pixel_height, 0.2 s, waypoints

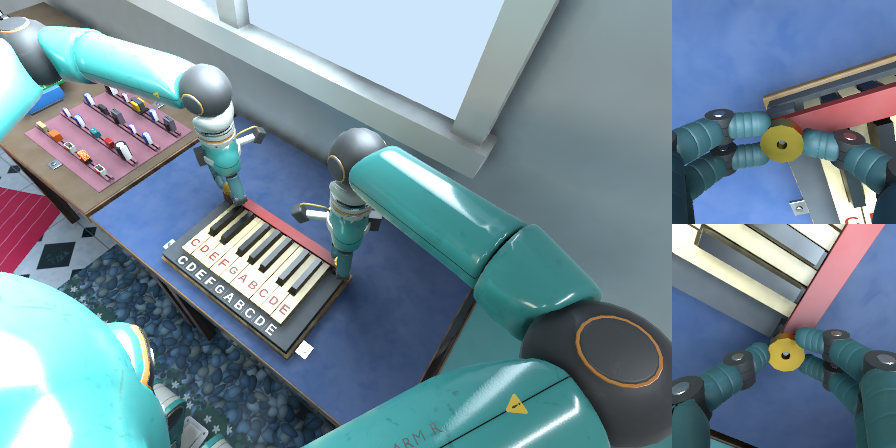R 47 544 306, 0 100 -4, 6 4 100, 18, tips 0 -18 145, 12 16 145, -12 18 147. L -169 562 464, -2 100 5, 53 5 -85, 18, tips 0 19 129, 12 -17 131, -12 -16 130. Base. Camera 619, 5 82 57, 100 -7 0

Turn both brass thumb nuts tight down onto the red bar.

R342259075500555499485t500513495i500493498m500488496 L231190056500556500485t500497499i500504498m500503498 B500500500
